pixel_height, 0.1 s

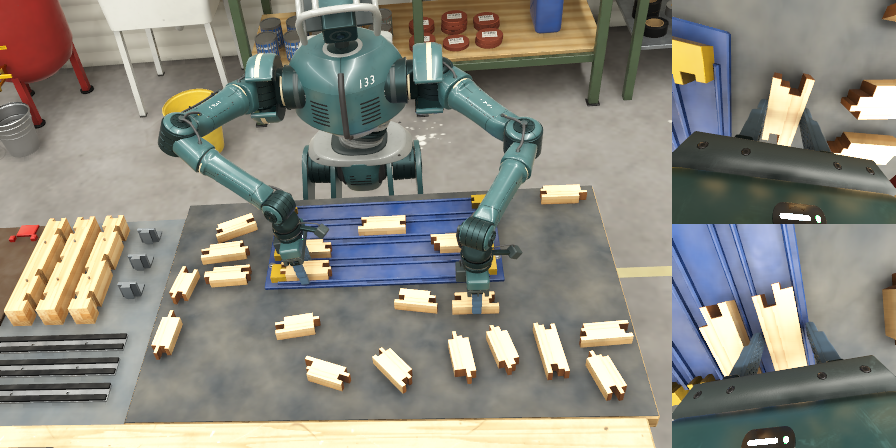R -232 1301 1247, 15 99 -1, -6 -1 -100, 59. L 163 1307 1113, 0 100 0, -6 0 -100, 43. Base. Camera 1332, -8 68 73, 99 12 0

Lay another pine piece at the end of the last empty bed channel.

R304268033 L475298028500500500490 B500500500
